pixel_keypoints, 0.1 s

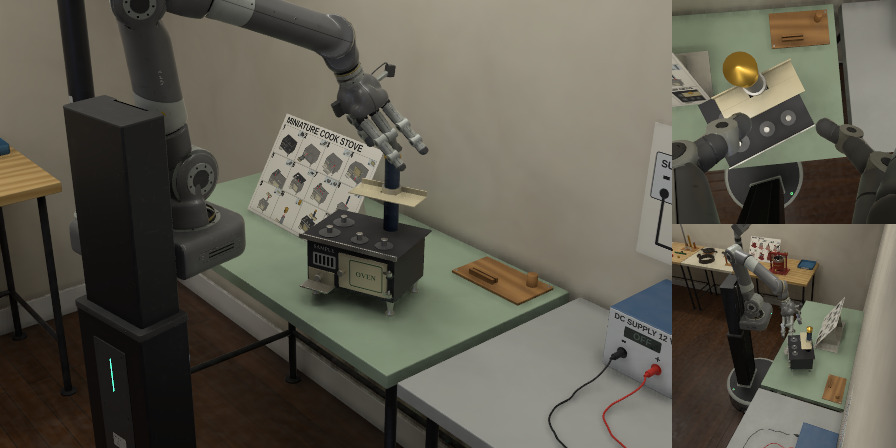R 99 -172 1995, 38 74 56, 50 35 -79, 68, tips 0 -47 173, 30 125 157, 0 45 175, -30 124 157. Base. Camera 1057, 0 -91 -41

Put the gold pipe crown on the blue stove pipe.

R521317493530375495553393492t500500500i500499500m500500500r500500500 B500500500
